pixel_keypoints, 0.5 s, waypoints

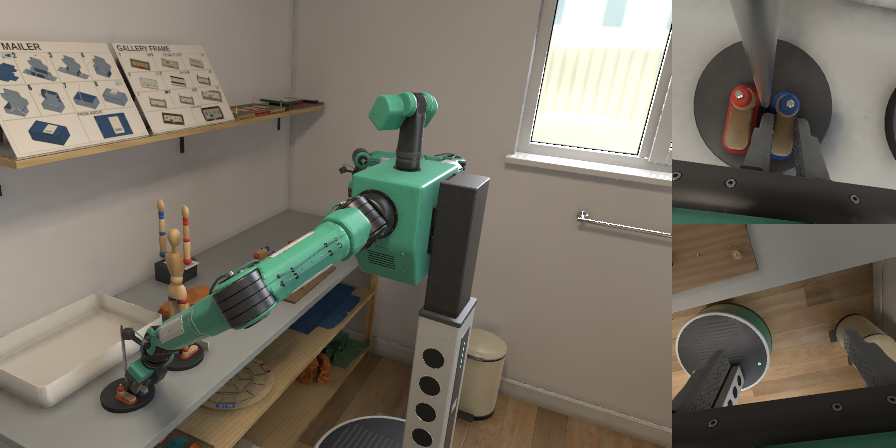R 90 -67 2098, -6 94 34, 49 -27 83, 110. L -523 431 1353, -48 71 52, 48 -28 83, 19. Base. Camera 927, 6 -94 -34

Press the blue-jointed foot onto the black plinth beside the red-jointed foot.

R523432499 L318699499307734493301740505 B500500500
